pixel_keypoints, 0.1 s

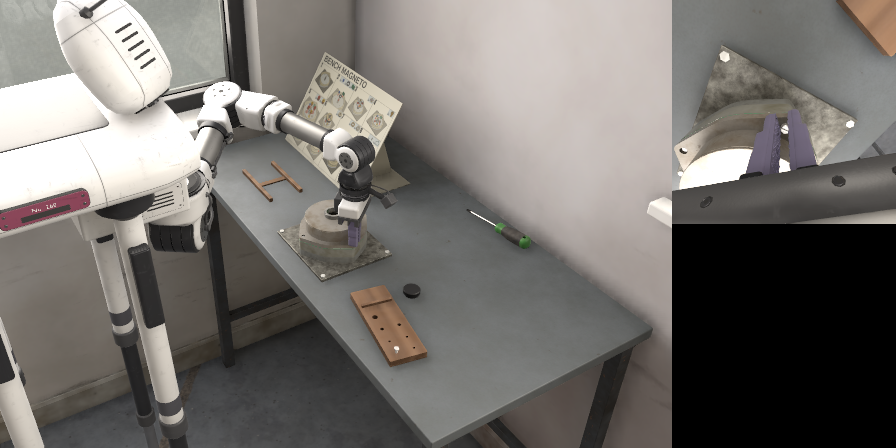R 43 34 1685, 0 82 58, -30 55 -78, 10. Base. Camera 1065, 0 -82 -57

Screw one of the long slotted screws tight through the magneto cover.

R517456499520519496515524502
